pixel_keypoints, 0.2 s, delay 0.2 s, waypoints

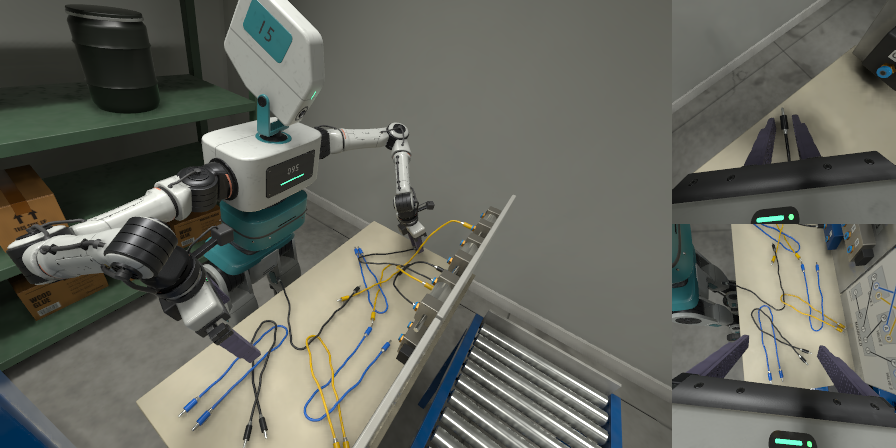R -187 189 574, 19 62 76, 60 54 -59, 128. L 324 89 1220, 36 62 69, 35 60 -72, 31. Base. Camera 764, 14 -80 -59

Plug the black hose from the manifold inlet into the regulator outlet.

R366607500385609500417695501 L574504500581534509578530491 B500500500
